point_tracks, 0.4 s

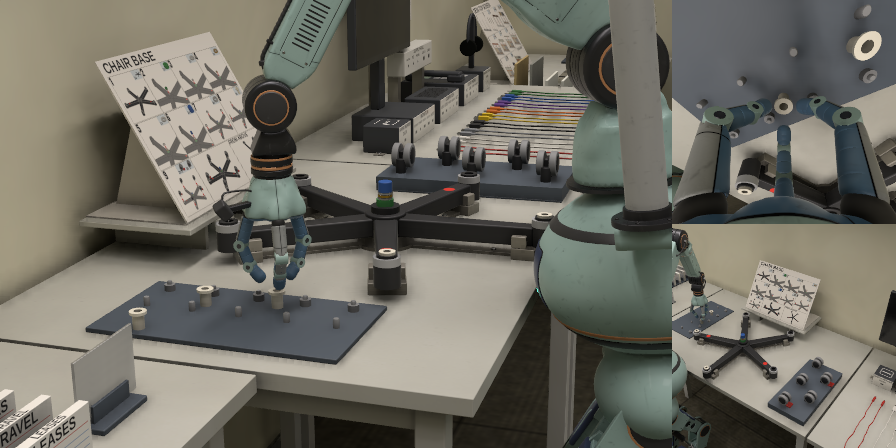R -86 73 1626, 3 96 28, -21 -27 94, 33, tips 0 -25 147, 21 12 146, -21 12 146. Base. Camera 582, -2 -96 -28
0: (272.0, 193.4, 1.592)
1: (278.3, 279.1, 1.601)
2: (272.6, 267.6, 1.651)
3: (0.000, -0.025, 0.147)
4: (0.021, 0.012, 0.146)
5: (-0.021, 0.012, 0.146)
base: (0.000, 0.000, 0.000)

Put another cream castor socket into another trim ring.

0: (272.0, 203.1, 1.595)
1: (278.3, 288.5, 1.604)
2: (272.7, 276.8, 1.654)
3: (0.000, -0.024, 0.146)
4: (0.022, 0.012, 0.146)
5: (-0.020, 0.012, 0.147)
